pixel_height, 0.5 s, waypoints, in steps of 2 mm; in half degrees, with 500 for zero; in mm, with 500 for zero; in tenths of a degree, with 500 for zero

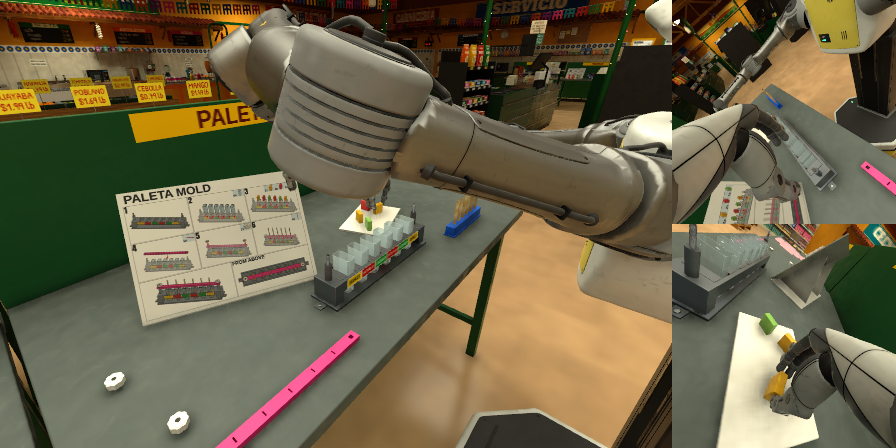R 149 481 1142, 0 100 0, -78 0 -62, 35, tips 14 23 134, 26 75 135, 7 74 136, -11 43 71. L -50 206 614, 0 100 0, -82 0 -58, 64, tips 12 -10 134, 26 -91 135, 7 -91 135, -11 -44 71. Base. Camera 1328, -1 44 90, 100 1 0

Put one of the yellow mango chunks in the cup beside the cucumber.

R377199432500502500484t501507499i500498500m500496499r500500497 L310179561500500500501t500500500i500501500m500500500r500500499 B500500500
